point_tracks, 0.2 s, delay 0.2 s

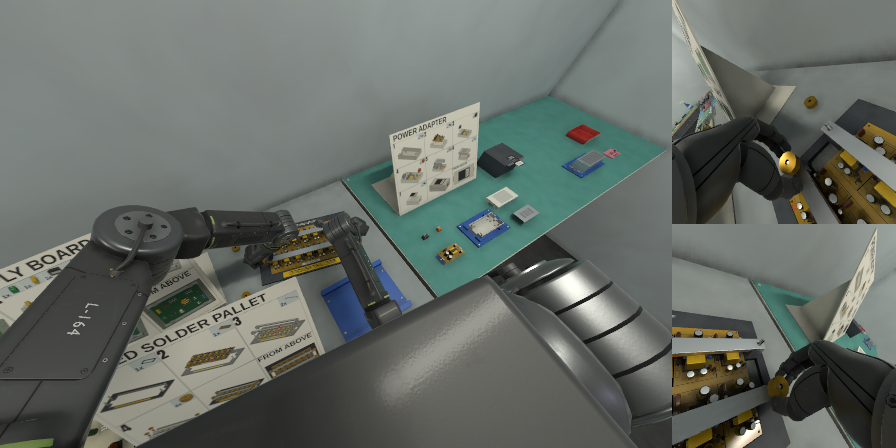R 56 41 763, 0 56 83, 56 -68 47, 18, tips 10 24 104, 20 55 105, 5 54 104, -8 36 47, -18 35 43. L -233 113 710, 0 56 83, 98 -16 11, 34, tips 12 -16 105, 20 -63 105, 5 -63 105, -8 -33 55, -18 -32 50. Base. Camera 1498, 0 -56 -83
0: (353.7, 213.9, 0.663)
1: (348.4, 239.0, 0.754)
2: (354.4, 231.0, 0.771)
3: (0.010, 0.024, 0.104)
4: (0.020, 0.055, 0.105)
5: (0.005, 0.054, 0.104)
6: (-0.008, 0.036, 0.047)
7: (-0.018, 0.035, 0.043)
10: (249.4, 239.7, 0.611)
11: (270.0, 257.0, 0.713)
12: (252.7, 260.1, 0.707)
13: (0.012, -0.016, 0.105)
14: (0.020, -0.063, 0.105)
15: (0.005, -0.063, 0.105)
16: (-0.008, -0.033, 0.055)
17: (-0.018, -0.032, 0.050)
base: (0.000, 0.000, 0.000)

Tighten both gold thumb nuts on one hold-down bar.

0: (353.4, 213.6, 0.663)
1: (349.2, 237.1, 0.757)
2: (352.9, 232.2, 0.768)
3: (0.019, 0.036, 0.101)
4: (0.019, 0.050, 0.104)
5: (0.005, 0.050, 0.103)
6: (-0.009, 0.037, 0.047)
7: (-0.018, 0.034, 0.043)
10: (248.8, 240.2, 0.612)
11: (269.6, 257.5, 0.714)
12: (252.1, 260.6, 0.708)
14: (0.020, -0.062, 0.105)
